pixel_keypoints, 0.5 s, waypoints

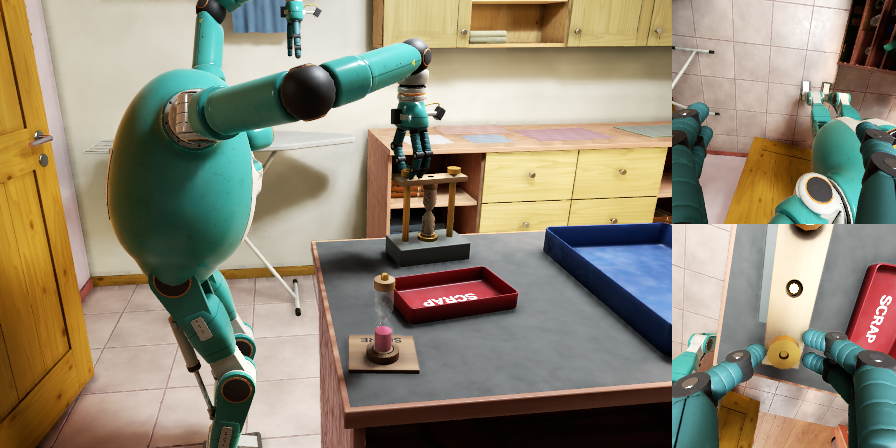R 160 -120 1165, 1 94 34, 45 30 -84, 33, tips 0 -25 145, 12 24 147, -12 24 147. L -125 -533 1654, 1 94 34, 16 33 -93, 126, tips 0 75 145, 12 -74 147, -12 -74 147. Base. Camera 1355, -1 -94 -34

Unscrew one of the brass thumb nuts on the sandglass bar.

R572334501565413496576420506t500506500i500493500m500493500 L458181500
